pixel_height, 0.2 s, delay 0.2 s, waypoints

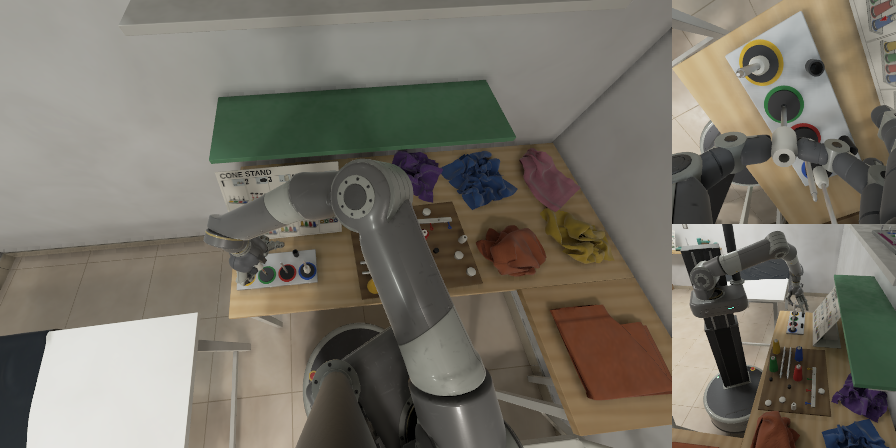R -261 842 254, 1 100 0, 41 0 91, 19, tips 0 -22 157, 30 95 176, 0 20 160, -30 99 175. Base. Head 59 64. Camera 976, 0 90 44, 100 0 0

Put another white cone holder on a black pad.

R262270067501500501486t500505498i500500500m500493497r500500500 B500500499 E499500
